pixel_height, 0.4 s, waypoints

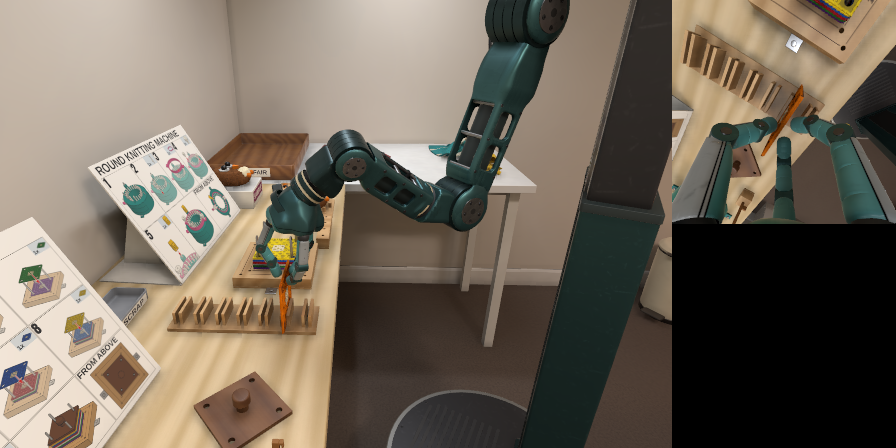R -90 394 658, -17 98 1, 98 17 -5, 19, tips 0 -18 152, 15 9 152, -15 9 152. Base. Camera 503, 0 41 91, 100 1 0

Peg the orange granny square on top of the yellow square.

R287274104500500500486t500508501i494497500m507496500 B500500500
